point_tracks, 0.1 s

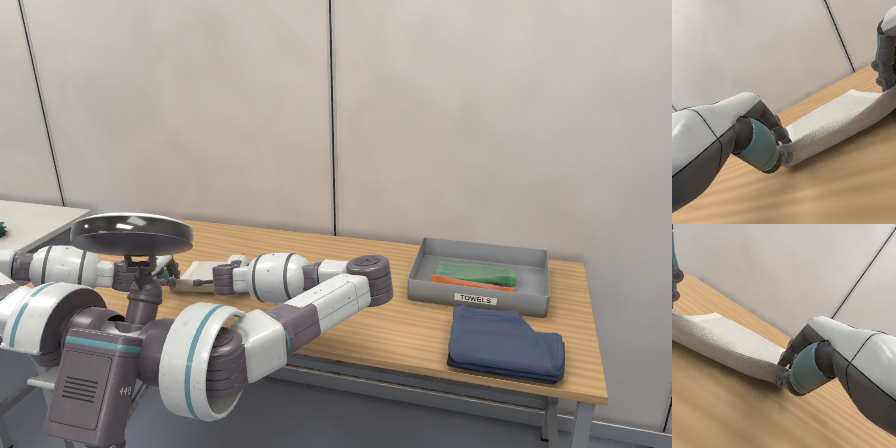R -320 196 1958, 3 58 81, 11 -81 58, 2, tips 23 49 152, 30 72 155, 6 72 155. L -551 187 1974, 16 58 80, -11 82 -57, 2, tips 23 -47 152, 30 -70 155, 6 -69 154. Base. Camera 1799, -2 -92 -40
0: (233.2, 262.7, 1.861)
1: (238.8, 284.6, 1.952)
2: (240.1, 278.8, 1.964)
3: (0.023, 0.049, 0.152)
4: (0.030, 0.072, 0.155)
5: (0.006, 0.072, 0.155)
10: (157.4, 259.7, 1.878)
11: (170.9, 281.3, 1.968)
12: (172.6, 275.6, 1.980)
13: (0.023, -0.047, 0.152)
14: (0.030, -0.070, 0.155)
15: (0.006, -0.069, 0.154)
base: (0.000, 0.000, 0.000)

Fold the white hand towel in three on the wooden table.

0: (232.8, 267.7, 1.859)
1: (238.8, 287.9, 1.954)
2: (240.0, 282.6, 1.965)
3: (0.022, 0.060, 0.148)
4: (0.030, 0.062, 0.151)
5: (0.006, 0.066, 0.152)
10: (157.1, 265.6, 1.879)
11: (171.2, 285.7, 1.971)
12: (172.6, 280.4, 1.982)
13: (0.023, -0.058, 0.148)
14: (0.030, -0.060, 0.151)
15: (0.006, -0.066, 0.153)
